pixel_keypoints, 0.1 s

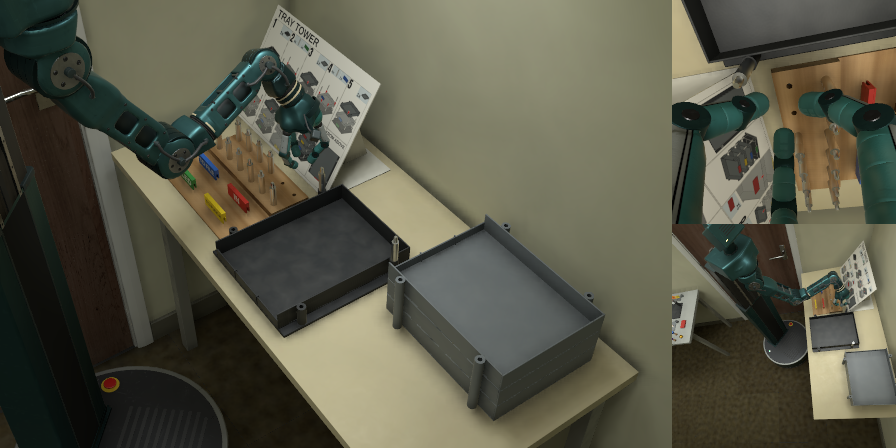R -77 -146 1922, 1 73 68, -100 -6 8, 28, tips 0 -22 152, 19 11 152, -19 11 153. Base. Camera 1363, 0 -73 -68

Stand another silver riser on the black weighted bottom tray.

R446345506459416503436407508t500500500i500500500m500500500 B500500500
